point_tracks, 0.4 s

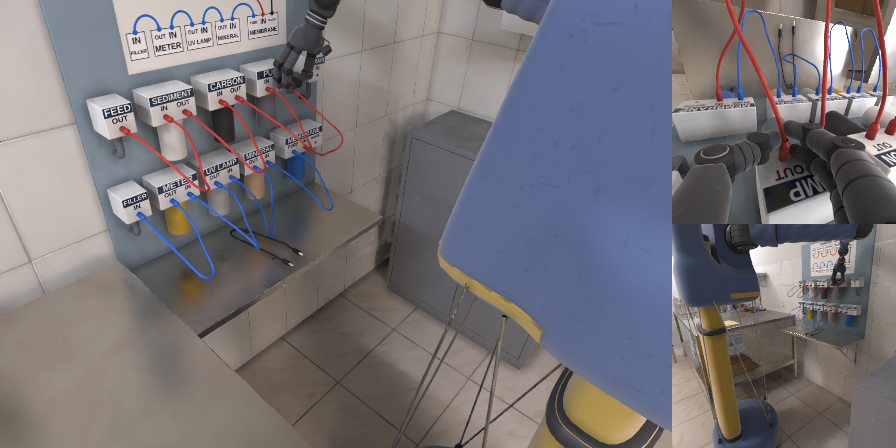R -138 -403 1309, -44 79 44, -62 9 -78, 3, tips 0 -14 176, 15 7 177, -15 16 178. Base. Camera 1644, 4 -82 -57
0: (304.4, 44.7, 1.256)
1: (290.5, 84.9, 1.318)
2: (284.8, 83.7, 1.299)
3: (0.000, -0.014, 0.176)
4: (0.015, 0.007, 0.177)
5: (-0.015, 0.016, 0.178)
base: (0.000, 0.000, 0.000)

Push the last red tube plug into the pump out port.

0: (304.6, 44.6, 1.255)
1: (293.3, 85.4, 1.326)
2: (282.0, 83.0, 1.289)
3: (0.000, -0.026, 0.177)
4: (0.015, 0.025, 0.178)
5: (-0.015, 0.025, 0.178)
